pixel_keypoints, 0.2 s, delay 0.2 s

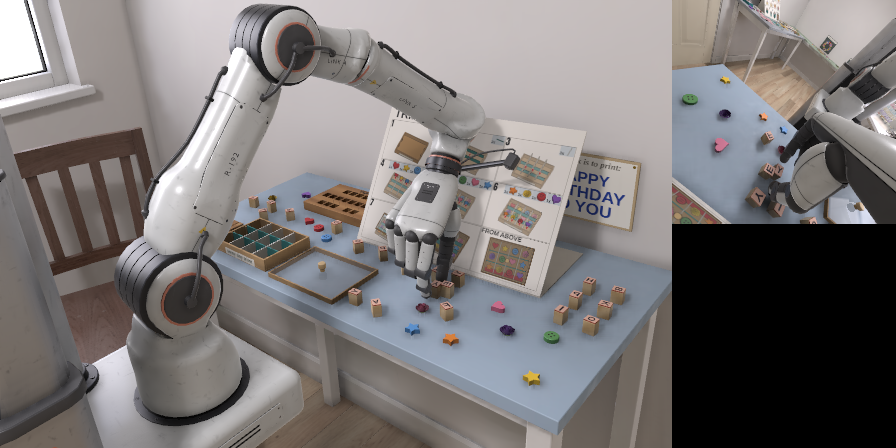R 177 103 1122, 8 90 43, -58 39 -71, 21, tips 21 37 177, 22 96 178, 9 62 105, -14 57 94, -30 55 85. Base. Camera 623, -8 -90 -43

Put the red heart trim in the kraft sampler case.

R595494499600577497592589502t500507499i500496500m500500500r500500500l500500500 B500500500
